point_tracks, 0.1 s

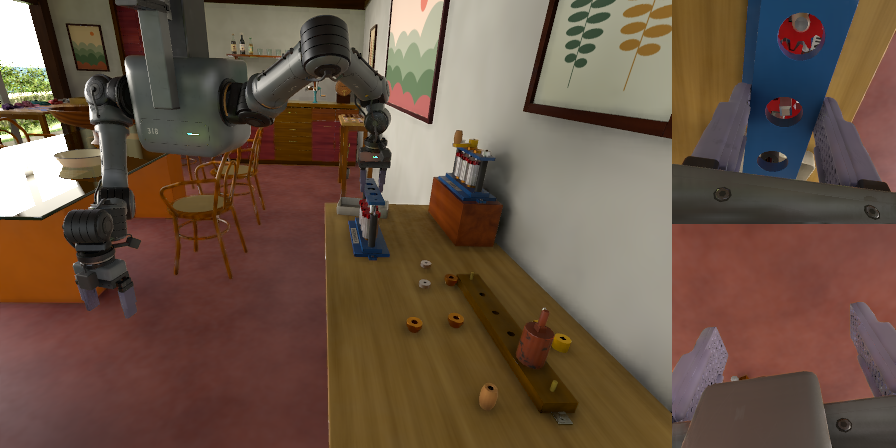R -529 195 807, -4 92 40, -97 -12 19, 94. L 113 -115 1086, -4 88 48, -100 -2 -4, 47. Base. Camera 1303, 4 -92 -40
0: (98.0, 261.6, 0.759)
1: (131.1, 310.1, 0.796)
2: (89.8, 302.1, 0.818)
10: (374.0, 149.4, 1.029)
11: (360.0, 186.4, 1.085)
12: (381.1, 186.8, 1.088)
base: (0.000, 0.000, 0.000)

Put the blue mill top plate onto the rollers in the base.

0: (98.2, 261.6, 0.759)
1: (131.3, 310.1, 0.796)
2: (90.0, 302.1, 0.818)
10: (373.7, 150.4, 1.030)
11: (361.6, 187.3, 1.085)
12: (378.8, 187.7, 1.088)
